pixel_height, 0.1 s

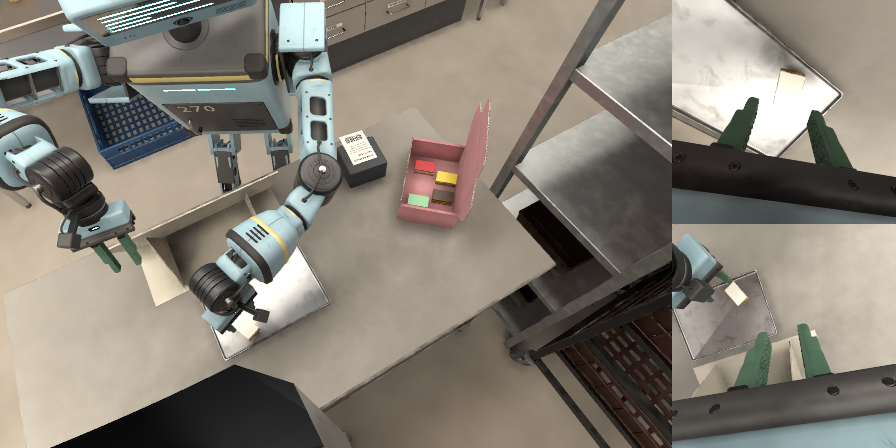R -432 710 304, 15 92 -36, -92 0 -39, 30. L -243 903 245, 0 100 1, -60 0 -80, 54. Base. Camera 1010, -2 88 47, 100 2 0

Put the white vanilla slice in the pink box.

R125261301 L240322082499502500500 B500500500
